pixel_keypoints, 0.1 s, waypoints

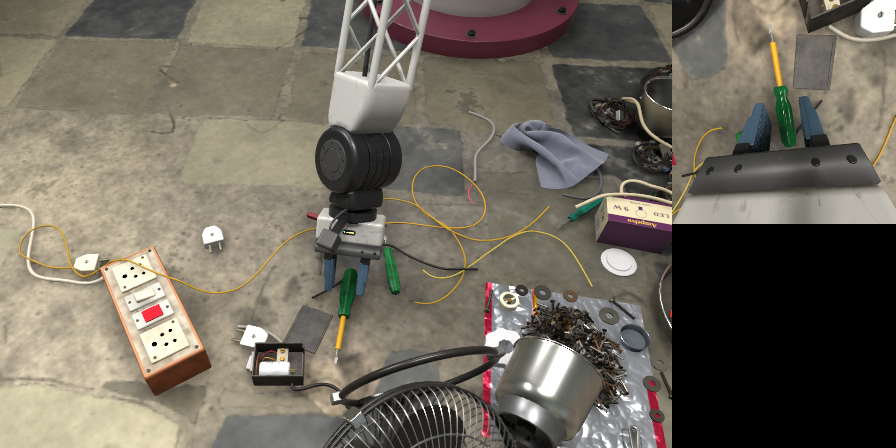R 15 87 846, -9 95 30, -99 -13 11, 37. Camera 746, -1 -65 -76

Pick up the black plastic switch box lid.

R513469496530591491477578497
